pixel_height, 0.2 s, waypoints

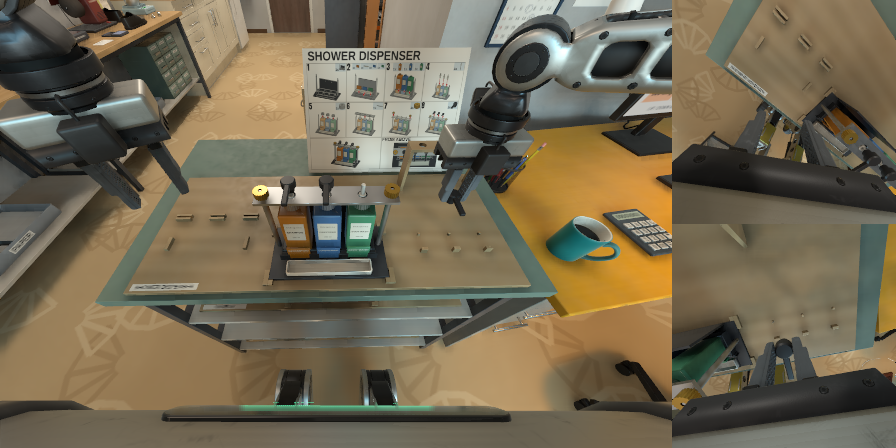R 215 289 296, 1 100 -1, 100 -1 3, 23. L -244 213 223, 0 100 0, 87 0 49, 50. Base. Head 0 52. Camera 434, 0 79 62, 100 0 0

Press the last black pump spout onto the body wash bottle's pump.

R434178181500500500488 L155190221 B500500500 E501500
